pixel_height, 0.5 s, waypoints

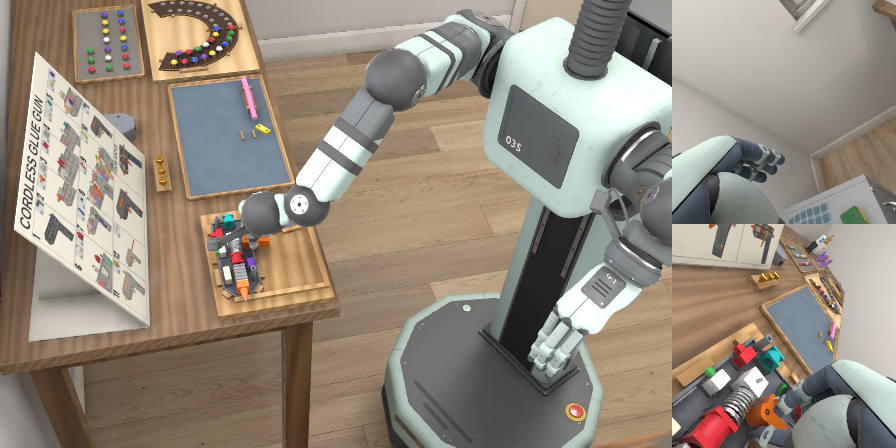R -99 1055 943, 4 100 6, -24 -5 97, 2, tips 15 29 105, 15 49 106, 6 38 53, -8 36 47. L 314 791 561, 0 100 0, 80 0 60, 81, tips 13 10 103, 18 -89 104, 3 -89 105, -11 -90 102. Base. Camera 1096, 3 73 68, 100 -4 0

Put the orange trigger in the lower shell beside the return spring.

R252239037500500500498t501515495i501485494m500500500r500500500 L565337305500500500500 B500500500
